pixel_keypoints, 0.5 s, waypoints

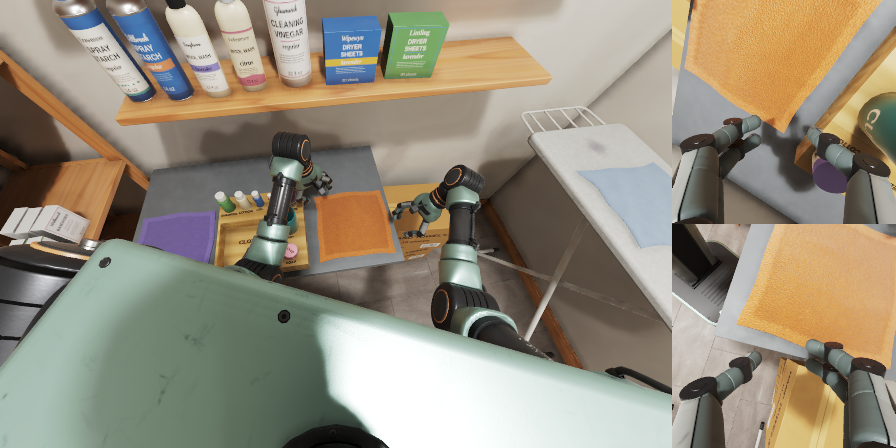R 224 3 752, -43 47 77, -43 -86 28, 48, tips 0 -33 145, 12 32 147, -12 32 147. L -65 -98 739, 16 33 93, -79 61 -8, 50, tips 0 34 145, 12 -33 146, -12 -33 147. Base. Camera 728, 0 -46 -89

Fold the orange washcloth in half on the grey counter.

R583458519556500504550469514t500498500i500502500m500502500 L473441522482487499489455525t500499500i500500500m500500500 B500500500
